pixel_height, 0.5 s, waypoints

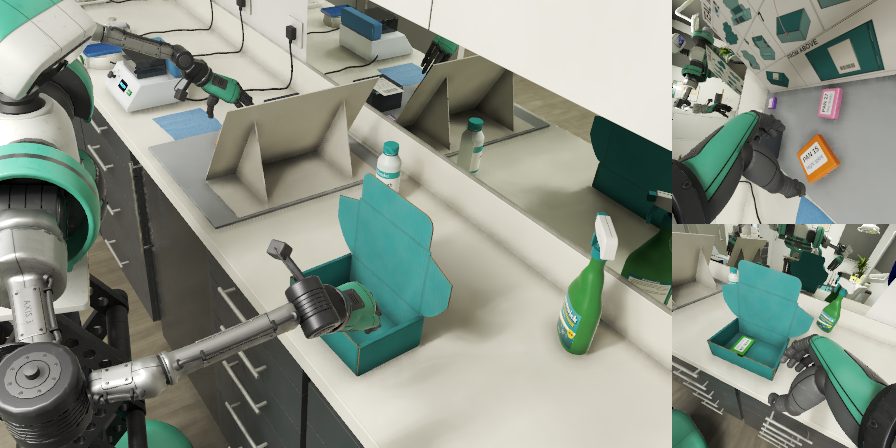R 36 756 804, -19 91 38, 79 -9 61, 50, tips 15 14 124, 21 79 125, 4 80 125, -13 79 122, -27 81 110. L -249 857 1705, 3 91 40, -100 -1 10, 87, tips 15 4 124, 21 -98 126, 4 -97 125, -12 -98 122, -28 -97 106. Base. Camera 956, 3 58 82, 100 -5 0

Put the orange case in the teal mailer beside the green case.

R334320200500500500499t500500500i500499500m500499499r500500500l500500500 L227133041500500500499t500498500i500501500m500501500r500501500l500501500 B500500500
